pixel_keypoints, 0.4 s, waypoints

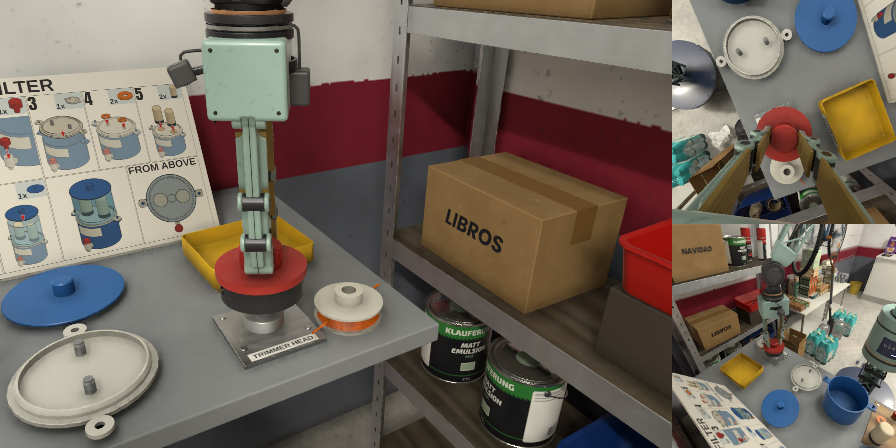R -91 22 661, -1 91 42, -3 -42 91, 50. Camera 423, 1 -91 -42

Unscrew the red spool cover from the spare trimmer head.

R420383499439539518411513483
